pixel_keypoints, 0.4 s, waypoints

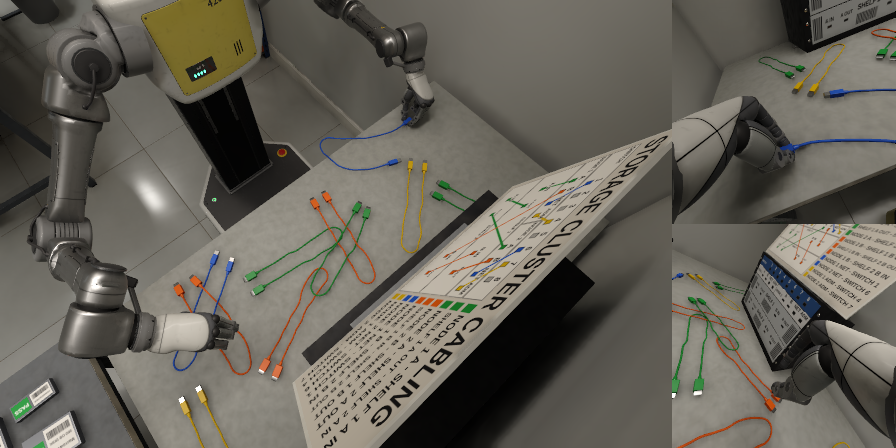R -232 215 722, 26 33 91, 97 -6 -26, 14, tips 15 29 134, 16 72 136, 7 47 80, -11 43 72. L 231 -338 1134, -22 53 82, -67 -69 27, 0, tips 17 -40 134, 17 -64 136, 7 -49 68, -11 -47 60. Base. Camera 941, -1 -38 -93

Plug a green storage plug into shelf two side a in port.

R350647500t500500500i500500500m500500500r500500500 L600307476580347481583355480t505481493i503521492m500500501r500500500 B500500500
